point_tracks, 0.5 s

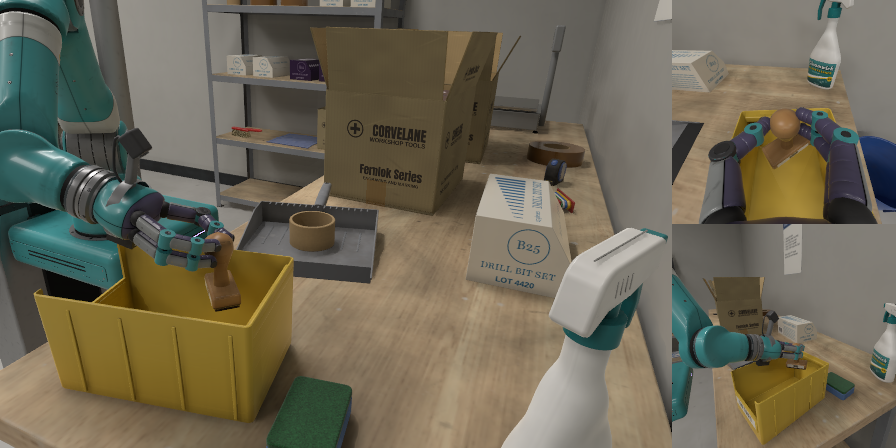R -130 21 494, 93 37 -4, -19 38 -91, 23, tips 0 -19 122, 10 18 123, -10 19 123. Camera 384, 3 -92 -39
0: (110.6, 200.7, 0.498)
1: (221.5, 234.4, 0.513)
2: (204.0, 251.4, 0.474)
3: (0.000, -0.019, 0.122)
4: (0.010, 0.018, 0.123)
5: (-0.010, 0.019, 0.123)

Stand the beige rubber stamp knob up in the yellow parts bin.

0: (122.8, 269.3, 0.532)
1: (223.7, 303.3, 0.539)
2: (212.9, 317.2, 0.514)
3: (0.000, -0.008, 0.118)
4: (0.010, 0.009, 0.120)
5: (-0.010, 0.009, 0.120)
